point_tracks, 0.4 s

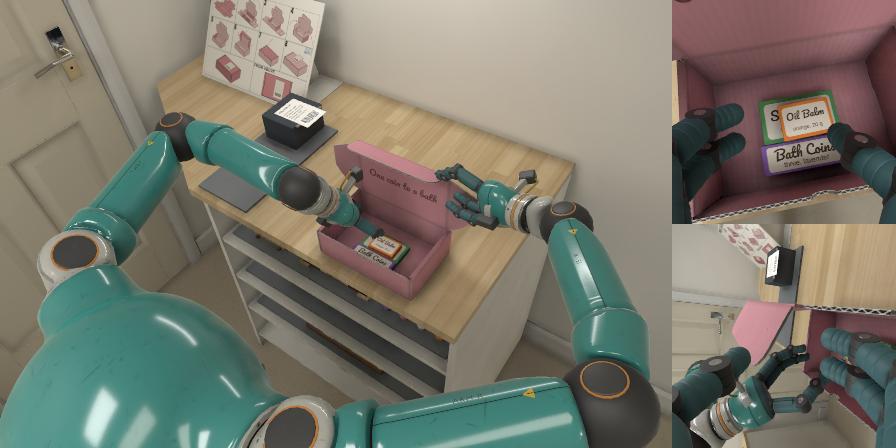R 203 -63 962, -55 -28 79, 49 66 58, 49, tips 0 -32 145, 12 34 146, -12 34 146. L 59 -7 1089, 51 22 83, 63 56 -54, 58, tips 0 40 146, 12 -36 147, -12 -36 147. Base. Camera 913, -10 -67 -74
0: (502.2, 205.1, 0.867)
1: (441.6, 173.9, 0.942)
2: (455.7, 200.8, 0.982)
3: (0.000, -0.032, 0.145)
4: (0.012, 0.034, 0.146)
5: (-0.012, 0.034, 0.146)
10: (333.5, 204.7, 0.989)
11: (377.3, 230.4, 1.068)
12: (351.4, 208.8, 1.110)
13: (0.000, 0.040, 0.146)
14: (0.012, -0.036, 0.147)
15: (-0.012, -0.036, 0.147)
base: (0.000, 0.000, 0.000)

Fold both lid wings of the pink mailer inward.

0: (492.5, 206.9, 0.838)
1: (442.9, 194.0, 0.947)
2: (478.1, 207.8, 0.962)
3: (0.000, -0.035, 0.146)
10: (298.3, 169.9, 1.000)
11: (347.3, 194.4, 1.074)
12: (328.5, 170.9, 1.112)
13: (0.000, 0.037, 0.146)
14: (0.012, -0.034, 0.146)
15: (-0.012, -0.033, 0.146)
